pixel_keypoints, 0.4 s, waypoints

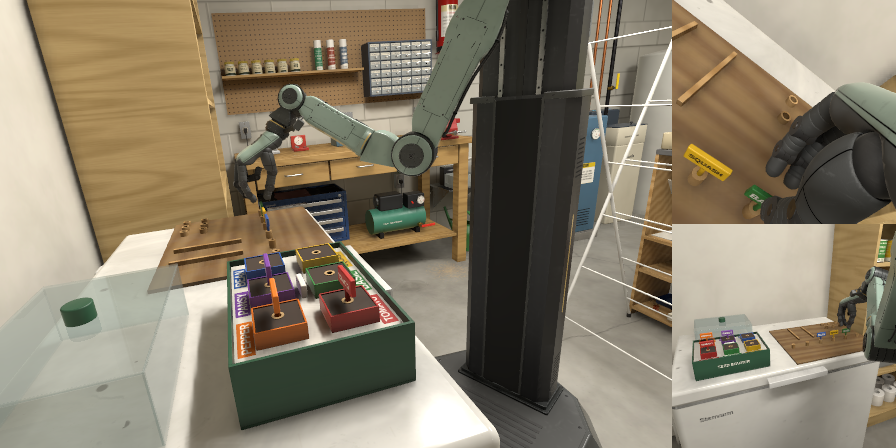R -204 -78 995, 8 95 30, -96 16 -24, 18, tips 19 38 149, 31 74 150, 8 75 150, -14 48 80. Base. Camera 297, -8 -95 -30

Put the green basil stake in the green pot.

R417389504431454505415457503t501500500i500500500m500500500r500500500 B500500500
